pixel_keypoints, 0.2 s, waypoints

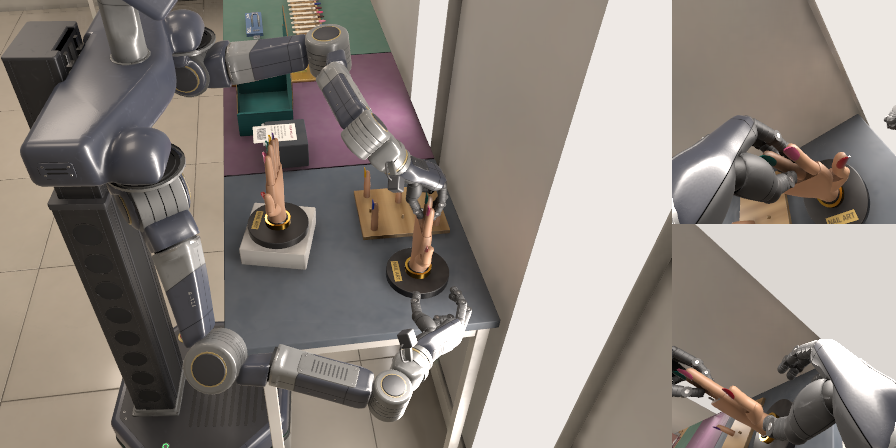R 192 140 1198, -6 -64 77, 100 -4 4, 55, tips 15 12 124, 24 82 126, 6 82 125, -10 41 66, -21 39 60. L 180 -24 1254, 7 71 70, -98 19 -10, 5, tips 16 -37 124, 25 -59 126, 5 -57 125, -10 -43 56, -22 -42 51. Base. Camera 1046, 0 -73 -69

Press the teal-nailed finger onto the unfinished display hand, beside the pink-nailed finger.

R609680500578607500619605500t500500500i501500500m500500500r500500499l500500499 L589421509583491509592488508t503479491i496514494m500507497r500501500l500500500 B500500500
